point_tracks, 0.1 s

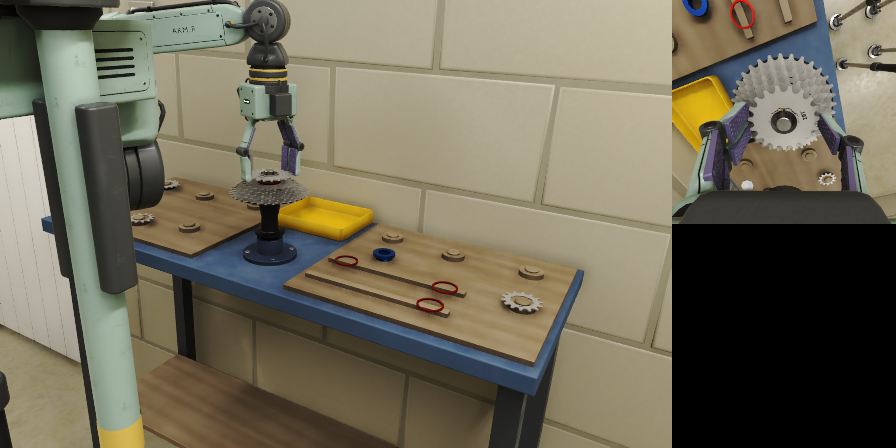R -117 -96 996, -3 94 34, -77 20 -61, 79. Base. Camera 424, 3 -94 -35
0: (267.5, 99.0, 0.955)
1: (291.2, 164.5, 1.026)
2: (243.8, 172.3, 0.966)
base: (0.000, 0.000, 0.000)

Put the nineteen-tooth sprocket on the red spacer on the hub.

0: (267.5, 103.8, 0.958)
1: (293.7, 168.4, 1.032)
2: (241.1, 177.2, 0.966)
